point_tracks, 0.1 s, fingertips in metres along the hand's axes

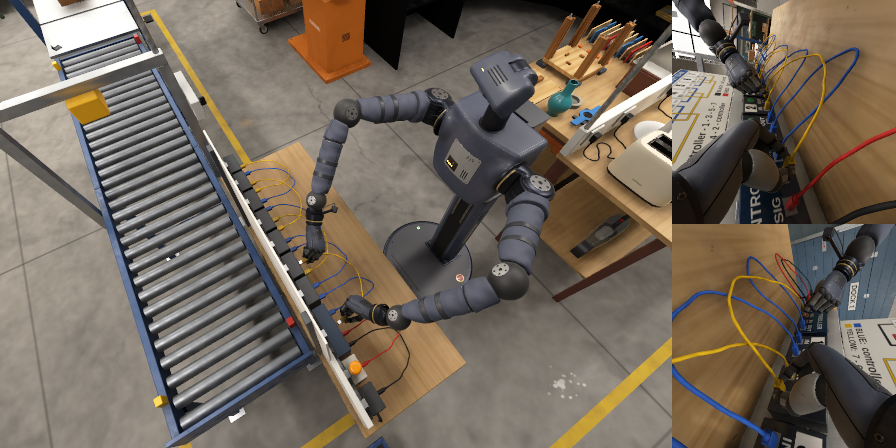R -107 125 1236, -53 68 50, 52 73 -44, 3, tips 15 35 124, 15 62 126, 7 45 63, -10 43 57, -22 41 52. L 33 314 1126, -55 63 54, 50 77 -39, 1, tips 15 -35 124, 16 -59 125, 7 -44 64, -10 -43 57, -22 -41 52. Base. Camera 1227, -2 -49 -87
0: (322.5, 235.2, 1.175)
1: (304.6, 254.3, 1.241)
2: (307.7, 259.2, 1.231)
3 thumb: (0.015, 0.035, 0.124)
4 index: (0.015, 0.062, 0.126)
5 middle: (0.007, 0.045, 0.063)
6 ring: (-0.010, 0.043, 0.057)
7 little: (-0.022, 0.041, 0.052)
10: (366.1, 297.6, 1.061)
11: (346.3, 318.5, 1.122)
12: (343.0, 313.0, 1.130)
13 thumb: (0.015, -0.035, 0.124)
14 index: (0.016, -0.059, 0.125)
15 middle: (0.007, -0.044, 0.064)
16 ring: (-0.010, -0.043, 0.057)
17 little: (-0.022, -0.041, 0.052)
base: (0.000, 0.000, 0.000)

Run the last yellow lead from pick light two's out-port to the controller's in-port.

0: (322.7, 235.2, 1.175)
1: (304.9, 254.7, 1.240)
2: (307.5, 258.9, 1.231)
3 thumb: (0.016, 0.043, 0.122)
4 index: (0.017, 0.053, 0.124)
7 little: (-0.021, 0.041, 0.052)
10: (366.1, 297.7, 1.061)
11: (346.1, 318.4, 1.122)
12: (343.1, 313.2, 1.129)
13 thumb: (0.016, -0.043, 0.122)
14 index: (0.017, -0.052, 0.123)
15 middle: (0.007, -0.045, 0.063)
17 little: (-0.021, -0.041, 0.052)
